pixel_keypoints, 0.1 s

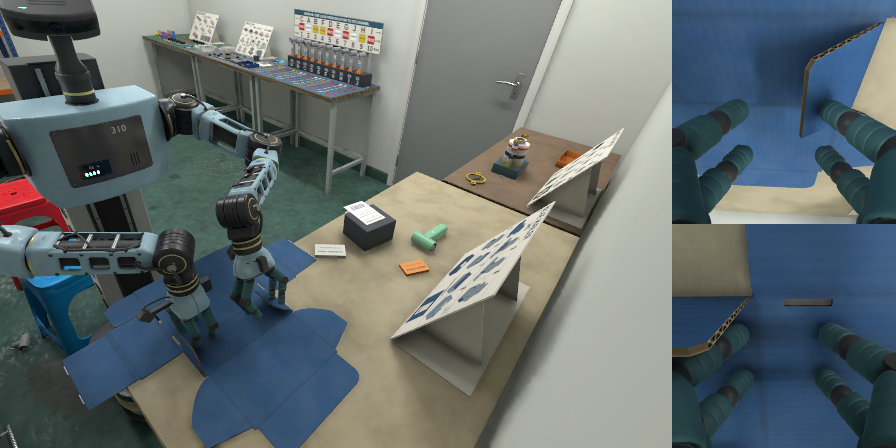R -307 230 749, -7 81 58, -75 -43 51, 46, tips 19 -31 131, 19 31 131, -19 31 131, -19 -31 131. L -160 179 768, 18 93 32, 67 -35 65, 46, tips 19 31 131, 19 -31 131, -19 -31 131, -19 31 131. Base. Camera 1460, 7 -81 -58

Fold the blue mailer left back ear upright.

R349600502368672500350643504t500499500i500500501m500500500r500499500 L408559498434620497413641504t500498500i500500500m500500500r500500500 B500500500
